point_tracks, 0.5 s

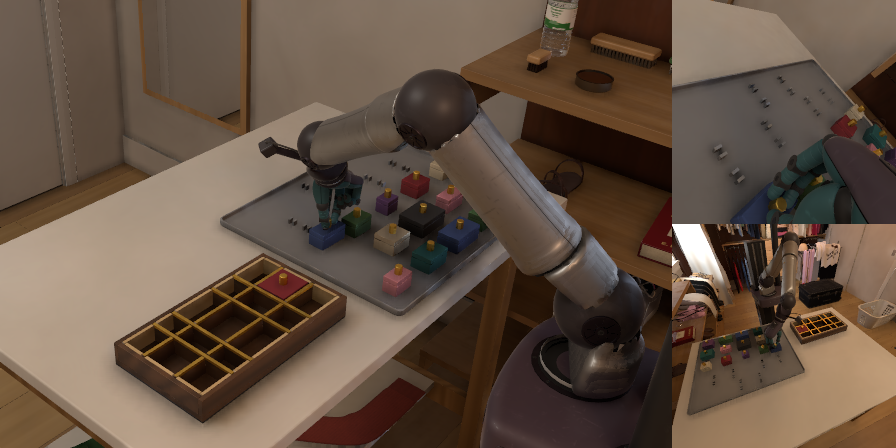R -15 -9 1576, -6 85 53, 30 -49 82, 7, tips 15 35 124, 24 56 126, 6 57 125, -10 40 63, -21 39 57. Base. Camera 880, 6 -85 -53
0: (330.4, 159.8, 1.513)
1: (324.4, 221.8, 1.565)
2: (329.0, 214.7, 1.587)
3: (0.015, 0.035, 0.124)
4: (0.024, 0.056, 0.126)
5: (0.006, 0.057, 0.125)
6: (-0.010, 0.040, 0.063)
7: (-0.021, 0.039, 0.057)
base: (0.000, 0.000, 0.000)

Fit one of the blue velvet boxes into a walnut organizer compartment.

0: (324.9, 134.5, 1.467)
1: (319.5, 198.3, 1.522)
2: (323.1, 193.0, 1.539)
3: (0.015, 0.042, 0.122)
4: (0.023, 0.053, 0.125)
5: (0.006, 0.055, 0.124)
6: (-0.010, 0.041, 0.060)
7: (-0.021, 0.041, 0.054)
